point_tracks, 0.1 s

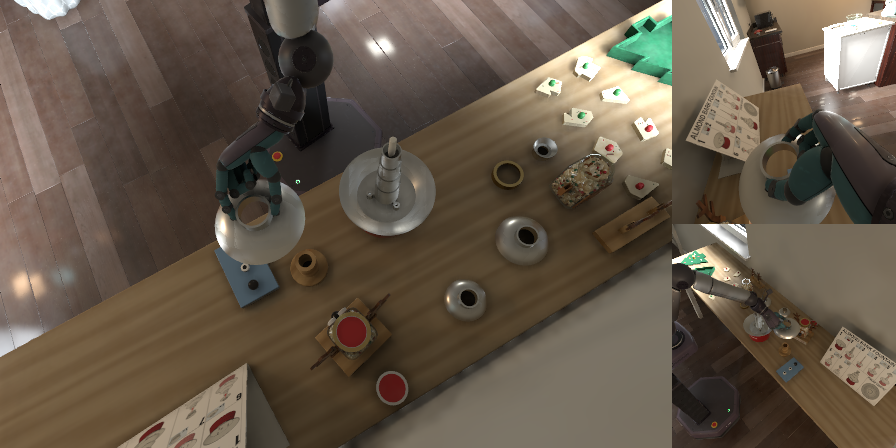R -131 -22 626, 11 92 38, -99 11 4, 33, tips 15 13 124, 16 78 125, 6 45 62, -10 42 56, -22 42 51. Base. Camera 1776, -7 -33 -94
0: (235.7, 132.1, 0.580)
1: (268.3, 206.9, 0.625)
2: (235.1, 210.5, 0.627)
3: (0.015, 0.013, 0.124)
4: (0.016, 0.078, 0.125)
5: (0.006, 0.045, 0.062)
6: (-0.010, 0.042, 0.056)
7: (-0.022, 0.042, 0.051)
base: (0.000, 0.000, 0.000)

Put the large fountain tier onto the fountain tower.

0: (274.4, 97.4, 0.559)
1: (298.3, 178.5, 0.605)
2: (273.8, 180.3, 0.608)
3: (0.017, 0.036, 0.120)
4: (0.018, 0.055, 0.120)
